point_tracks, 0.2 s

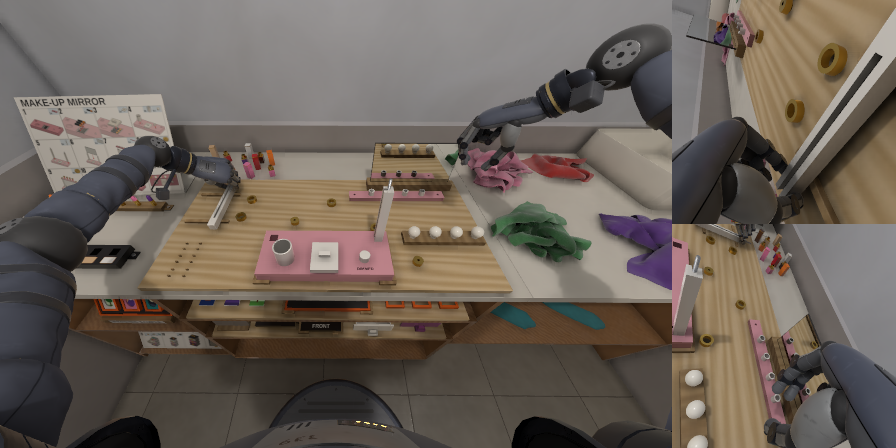R 306 -137 489, 0 67 74, -77 -48 43, 26, tips 15 26 124, 23 66 125, 6 67 125, -10 40 65, -21 39 59. L -344 -123 738, 0 20 98, -100 -1 0, 8, tips 15 -29 125, 16 -61 127, 7 -43 74, -10 -40 66, -22 -39 60. Base. Head 0 48. Camera 1306, 0 -67 -74
0: (506.8, 101.1, 0.400)
1: (486.2, 163.9, 0.479)
2: (464.6, 156.3, 0.499)
3: (0.015, 0.026, 0.124)
4: (0.023, 0.066, 0.125)
5: (0.006, 0.067, 0.125)
6: (-0.010, 0.040, 0.065)
7: (-0.021, 0.039, 0.059)
10: (210.7, 169.9, 0.621)
11: (226.3, 185.7, 0.738)
12: (234.9, 185.8, 0.738)
13: (0.015, -0.029, 0.125)
14: (0.016, -0.061, 0.127)
15: (0.007, -0.043, 0.074)
16: (-0.010, -0.040, 0.066)
17: (-0.022, -0.039, 0.060)
base: (0.000, 0.000, 0.000)
head: (0.001, 0.837)

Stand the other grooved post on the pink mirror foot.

0: (506.8, 101.1, 0.400)
1: (484.7, 163.4, 0.481)
2: (466.0, 156.8, 0.498)
3: (0.015, 0.031, 0.123)
4: (0.023, 0.063, 0.124)
5: (0.006, 0.065, 0.124)
6: (-0.010, 0.041, 0.064)
7: (-0.021, 0.039, 0.058)
10: (210.7, 169.9, 0.621)
11: (227.5, 185.8, 0.738)
12: (233.6, 185.8, 0.738)
13: (0.015, -0.036, 0.123)
14: (0.017, -0.053, 0.124)
15: (0.007, -0.043, 0.072)
16: (-0.010, -0.040, 0.064)
17: (-0.021, -0.039, 0.058)
